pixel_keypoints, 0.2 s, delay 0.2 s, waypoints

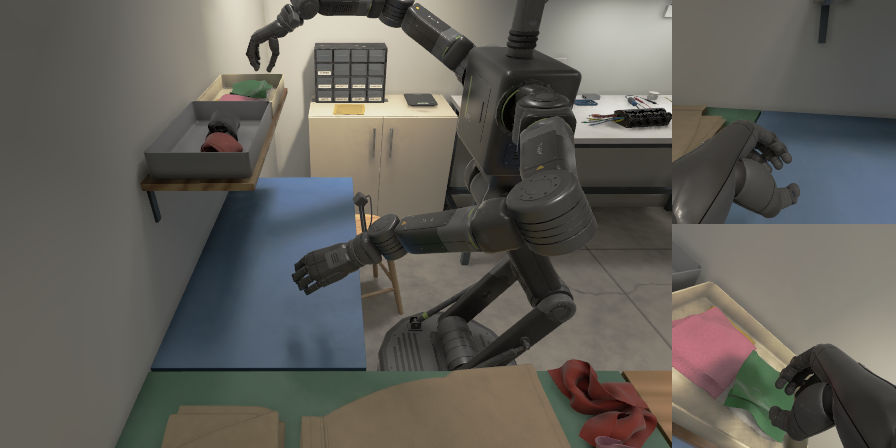R -224 -480 1272, -16 77 62, -99 -13 -10, 21, tips 15 29 124, 21 65 125, 4 65 125, -13 65 122, -28 67 110. L -58 109 939, -35 42 84, 88 -15 44, 26, tips 15 -27 124, 21 -67 125, 4 -68 125, -13 -68 121, -28 -70 109. Base. Camera 1538, 0 -84 -55

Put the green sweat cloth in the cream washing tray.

R427195493430259494420257494t500500500i500500500m500500500r500500500l500500500 L491542500482569498466574501t500500500i500501500m500501500r500501500l500500500 B500500500
